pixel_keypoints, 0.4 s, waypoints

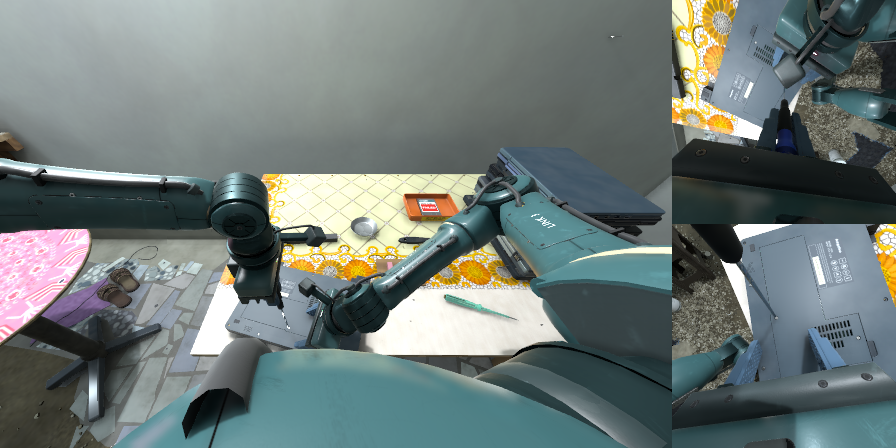R -67 236 518, -55 47 69, 25 -69 68, 66. L -113 126 415, -1 70 71, 3 71 -70, 17. Base. Head -20 45. Camera 572, 0 -71 -71

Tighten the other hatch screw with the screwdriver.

R499639505463683506476626505 L423542497443608518434599474 B500500500
